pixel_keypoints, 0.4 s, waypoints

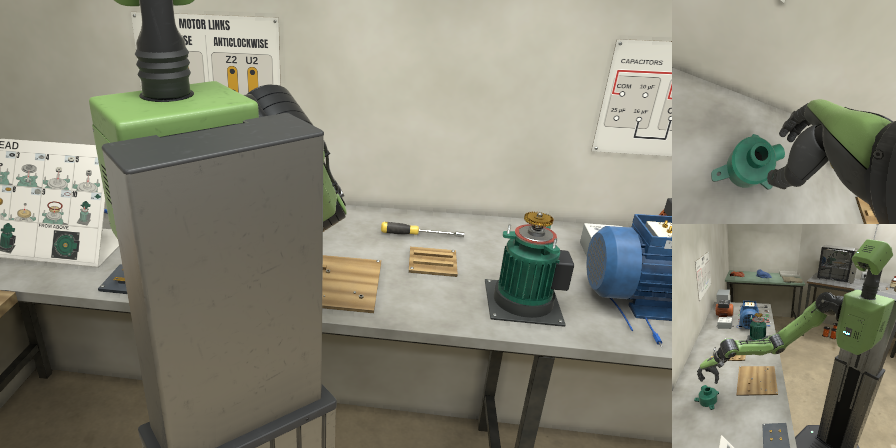R -122 -83 1590, -2 89 46, 47 -40 79, 55, tips 15 12 124, 24 83 126, 6 82 125, -10 40 66. Base. Camera 767, 2 -89 -46

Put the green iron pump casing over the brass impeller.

R449398510444469507457452512t500498500i500500500m500501500r500500500 B500500500
